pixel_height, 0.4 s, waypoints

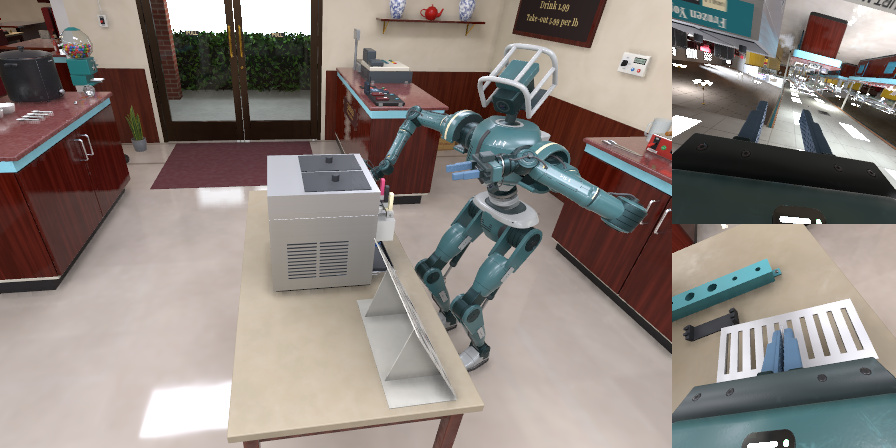R 113 873 1788, -79 62 2, 2 0 100, 3. L 359 443 1042, -98 16 -7, 7 0 -100, 46. Base. Camera 944, 2 52 86, 100 -3 0

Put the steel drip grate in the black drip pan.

R364195100500495500497 L453171501 B500500500
